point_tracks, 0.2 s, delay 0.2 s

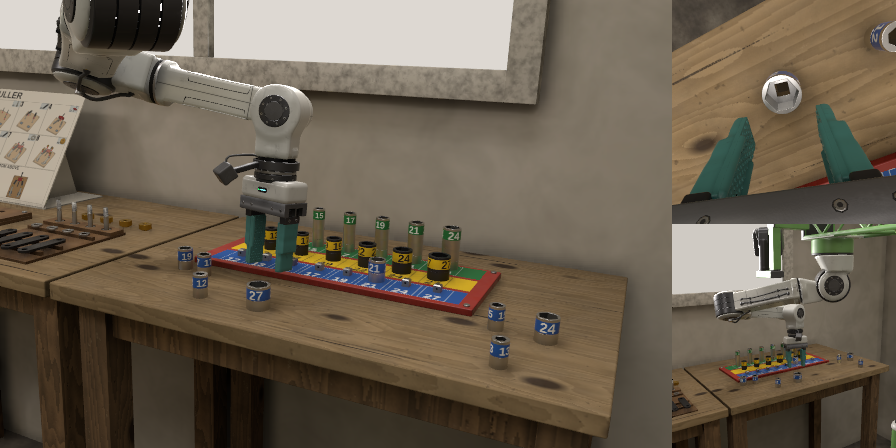R -103 53 1006, -10 98 17, -77 -18 61, 53. Base. Camera 356, 4 -97 -24
0: (274.1, 179.9, 0.985)
1: (285.1, 263.1, 0.984)
2: (251.4, 252.8, 1.029)
base: (0.000, 0.000, 0.000)

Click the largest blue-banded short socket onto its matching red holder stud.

0: (269.0, 185.5, 0.980)
1: (280.8, 269.0, 0.980)
2: (247.5, 258.3, 1.025)
